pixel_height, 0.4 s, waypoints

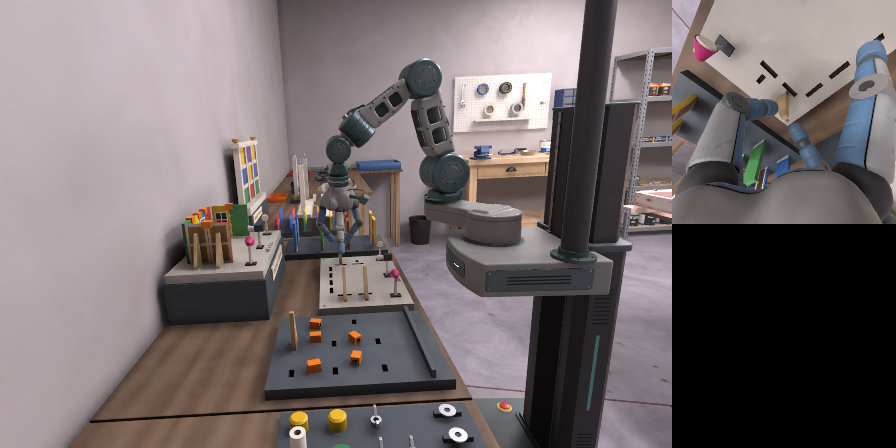R -4 316 1098, -3 99 10, -100 -2 -3, 27, tips 0 -23 157, 111 0 148, 0 23 157, -109 0 149. Base. Camera 402, -1 24 97, 100 5 0

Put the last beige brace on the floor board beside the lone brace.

R326242113497500499501t500499500i512500490m500501500r486500489 B500500500
